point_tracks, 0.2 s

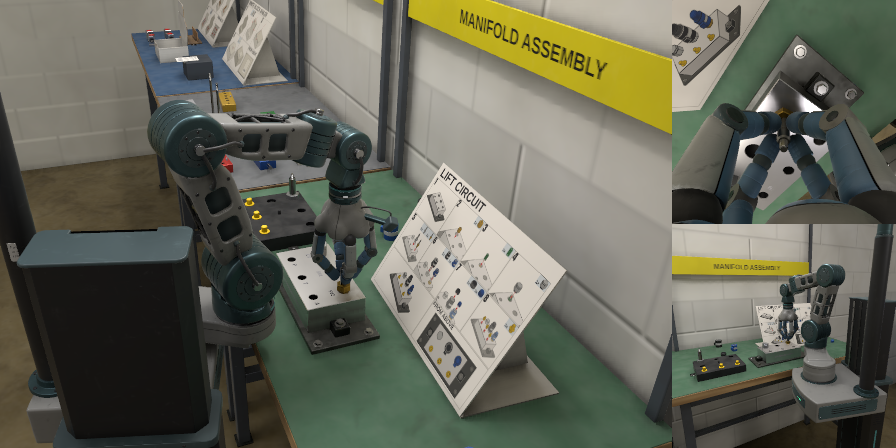R 15 91 1240, -1 87 49, -98 10 -19, 15, tips 0 -17 157, 17 0 157, 0 17 157, -17 0 158. Base. Camera 1701, 1 -87 -49
0: (343.7, 215.7, 1.182)
1: (351.7, 269.0, 1.243)
2: (334.0, 271.0, 1.237)
3: (0.000, -0.017, 0.157)
4: (0.017, 0.000, 0.157)
5: (0.000, 0.017, 0.157)
6: (-0.017, 0.000, 0.158)
base: (0.000, 0.000, 0.000)

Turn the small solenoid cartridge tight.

0: (343.7, 215.6, 1.181)
1: (349.7, 268.5, 1.244)
2: (336.1, 271.3, 1.236)
3: (0.000, -0.013, 0.157)
4: (0.012, 0.000, 0.157)
5: (0.000, 0.013, 0.157)
6: (-0.012, 0.000, 0.158)
base: (0.000, 0.000, -0.001)
